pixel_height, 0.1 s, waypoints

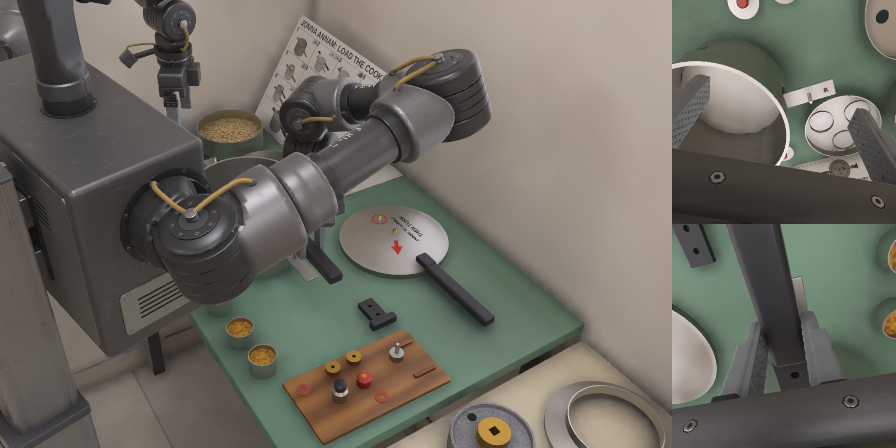R -17 829 972, 0 100 2, -84 1 -54, 27. L -282 727 1241, 0 100 0, -1 0 100, 110. Base. Camera 988, 2 62 78, 100 -3 0

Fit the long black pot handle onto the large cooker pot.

R306252152499500499473 L180116262499500500500 B501500500
